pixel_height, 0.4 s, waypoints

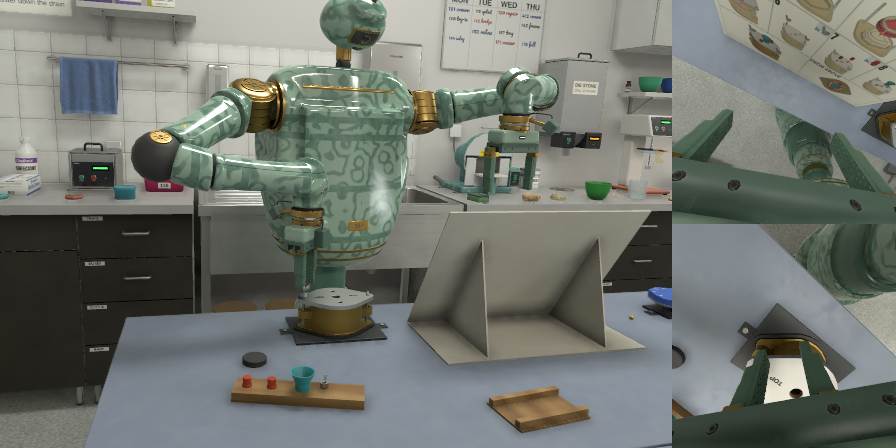R -50 348 1081, 0 100 0, 39 1 92, 35. L 390 147 1200, 0 100 0, -87 0 -49, 110. Base. Camera 443, 1 20 98, 100 -4 0

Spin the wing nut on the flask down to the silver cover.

R313284095500473500500 L508184296 B500500500
